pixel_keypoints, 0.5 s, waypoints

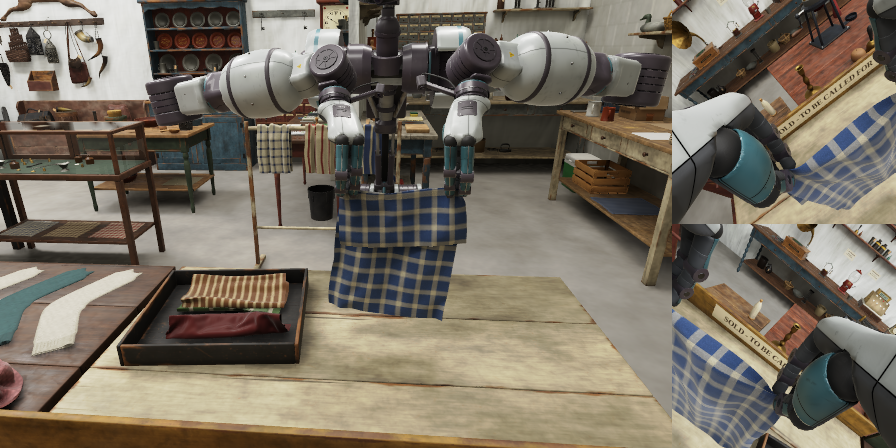R 24 -72 882, 0 96 27, 6 27 -96, 0, tips 22 50 152, 30 68 154, 6 66 152. L 228 -71 858, 2 93 36, 21 -35 91, 0, tips 22 -49 151, 30 -68 154, 6 -66 152. Base. Camera 1402, -2 -93 -36

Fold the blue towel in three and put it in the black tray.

R511351500t502518493i499486494m501497499 L622349500t501483493i499513495m500502499 B500500500
